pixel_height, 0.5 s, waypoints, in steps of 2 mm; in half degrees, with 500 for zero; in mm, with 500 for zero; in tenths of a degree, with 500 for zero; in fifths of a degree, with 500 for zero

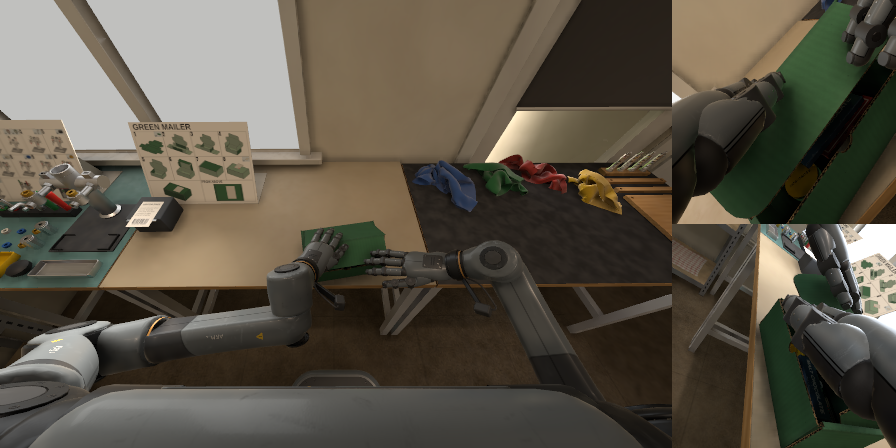R 173 555 239, -19 98 8, -93 -21 29, 28, tips 58 103 74, 33 143 97, 6 153 101, -22 144 97. L -29 548 276, 4 99 15, -27 16 -95, 28, tips 58 -103 74, 33 -143 96, 6 -153 101, -22 -145 97. Base. Head 0 52. Camera 1468, 0 79 62, 100 0 0

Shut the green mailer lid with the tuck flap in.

R400282451500498500499t500500500i500500500m500500500r500499501 L324268459500500500499t500500500i500502502 B500500500 E500500
